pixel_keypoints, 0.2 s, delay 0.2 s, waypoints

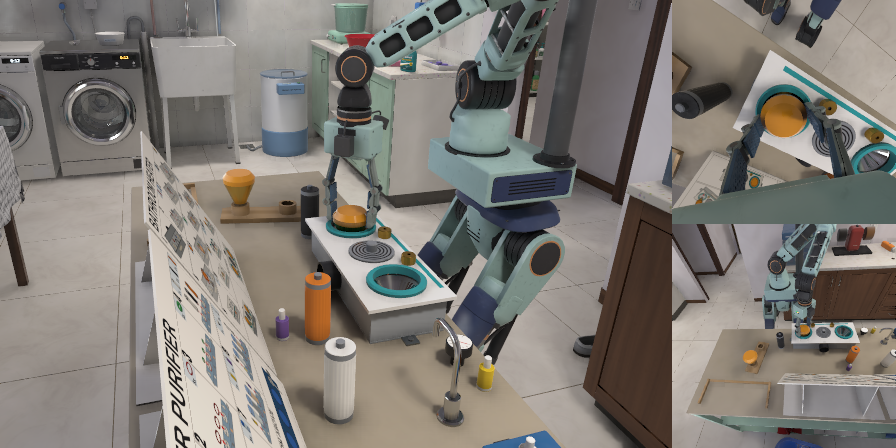R 30 -22 1119, -2 91 40, 90 19 -40, 72. Base. Camera 1361, 2 -91 -41

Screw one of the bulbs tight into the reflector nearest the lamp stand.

R516392500491474501538487498 B500499500
